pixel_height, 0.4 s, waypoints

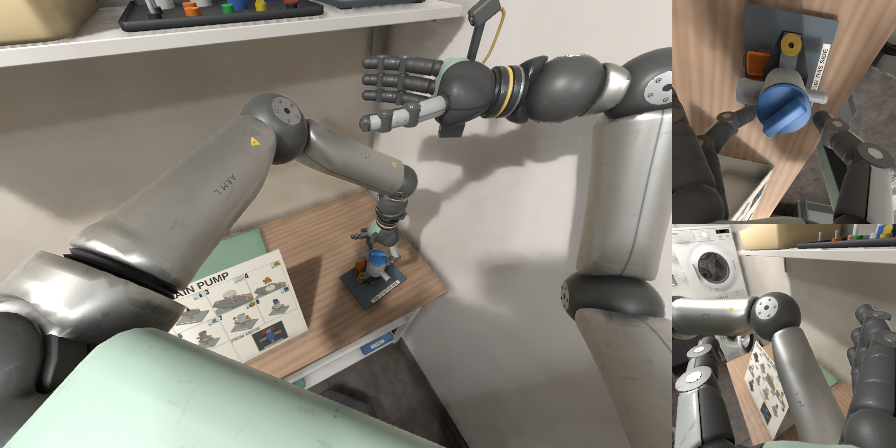R 50 136 345, -99 7 9, 9 2 100, 126, tips 0 -75 145, 23 74 147, 0 74 147, -23 74 147. L 138 639 427, 0 100 0, 65 0 -76, 56, tips 0 38 145, 23 -98 134, 0 -35 147, -23 -99 132. Base. Camera 809, 0 76 65, 100 0 0

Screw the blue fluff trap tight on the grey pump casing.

R372097673 L378252170500432500508t500504500i500496496m500496500r500497497 B500500500
